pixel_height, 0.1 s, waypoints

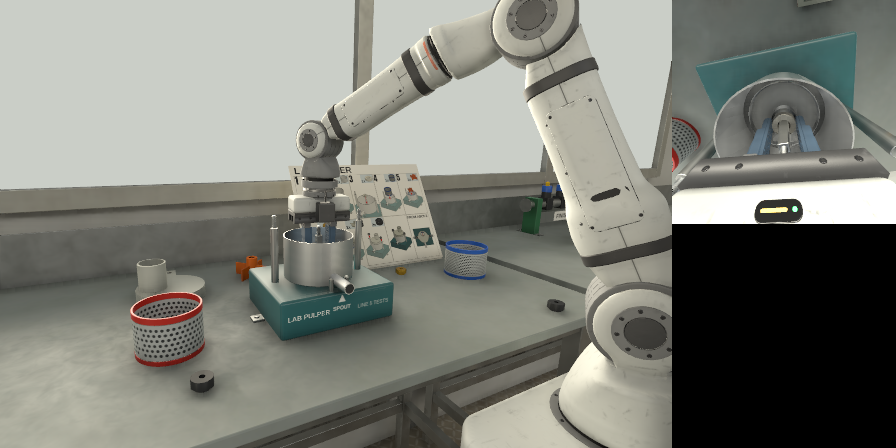R -31 223 727, -1 100 0, 93 1 38, 33. Camera 332, 0 21 98, 100 -2 0

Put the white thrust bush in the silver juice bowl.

R317256108500500500494
